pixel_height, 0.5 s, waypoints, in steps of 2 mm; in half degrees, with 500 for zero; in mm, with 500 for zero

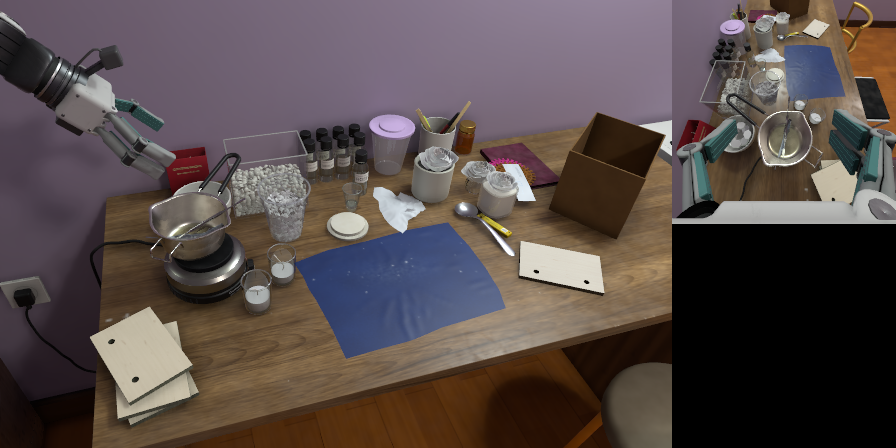R -255 428 683, 67 72 21, 31 -1 -95, 111. Camera 1455, 1 65 76, 100 -2 0

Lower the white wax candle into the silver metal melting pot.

R153129527500500500501
